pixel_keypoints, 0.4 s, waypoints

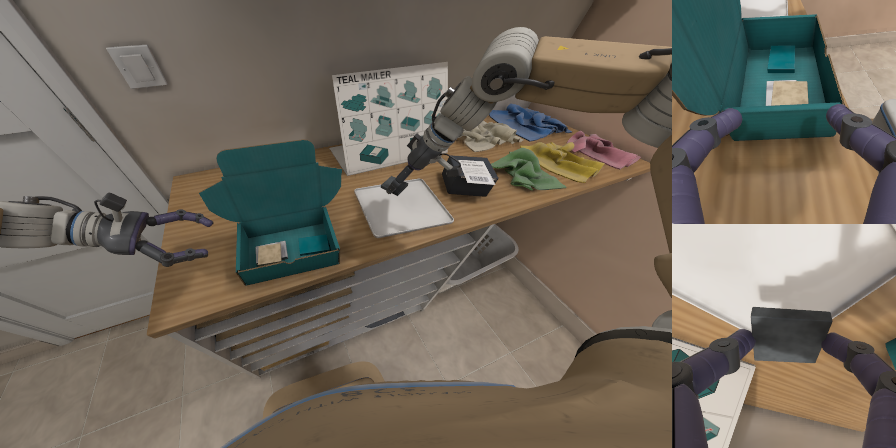R 164 -111 596, -29 42 86, -62 60 -50, 48, tips 0 -29 146, 0 36 146. L -274 27 459, 88 11 46, 24 73 -64, 62, tips 0 40 146, 0 -39 147. Base. Camera 481, 0 -65 -76

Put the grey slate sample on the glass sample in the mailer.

R568407402539452398537476390t500509498i500485497 L290510500362544495369494503i500500500 B500500500
